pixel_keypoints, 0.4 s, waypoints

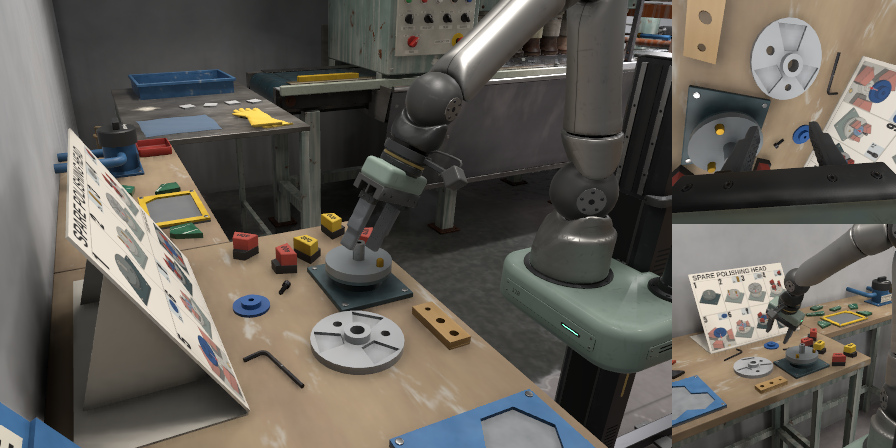R 39 25 786, -43 88 22, -57 -7 -82, 58. Base. Camera 471, 1 -91 -41

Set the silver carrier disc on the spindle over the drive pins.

R577449441531540463518557446 B500500500
